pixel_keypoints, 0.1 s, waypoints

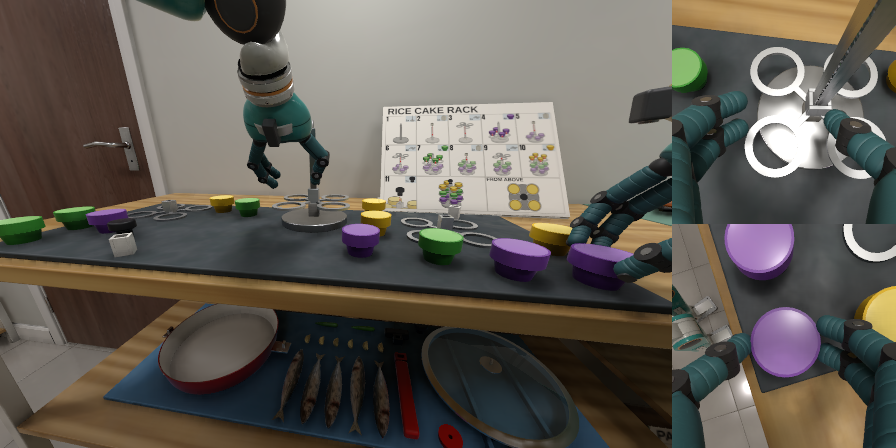R 282 28 229, -42 79 44, 40 -28 87, 47, tips 0 -32 146, 12 32 147, -12 32 147. L -76 -84 400, 2 51 86, 100 4 -5, 57, tips 0 39 146, 12 -35 147, -12 -35 147. Camera 143, 0 -95 -30

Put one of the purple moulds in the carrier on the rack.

R890355494790542533757516469t500510498i500492499m500491499 L317294473393414394359407486t500505500i500492500m500492500
